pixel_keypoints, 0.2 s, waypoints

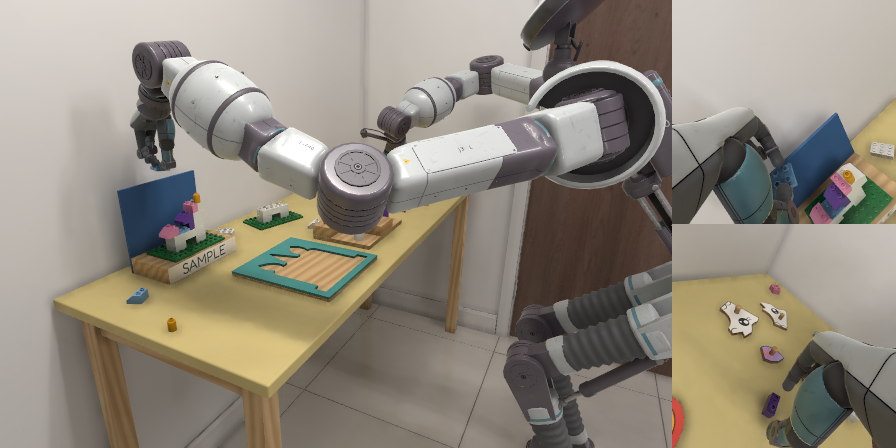R 200 -151 1601, 1 94 33, 29 -32 90, 29, tips 22 24 154, 22 92 155, 9 55 93. L -395 -122 1001, 0 94 34, 74 23 -63, 13, tips 24 -34 134, 26 -80 135, 8 -55 80. Base. Camera 461, -1 -94 -34

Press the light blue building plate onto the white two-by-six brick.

R556385500553437503556433497t500500500i500500500m500500500 L338331548347411552343408543t500496499i501504498m500500500 B500500500
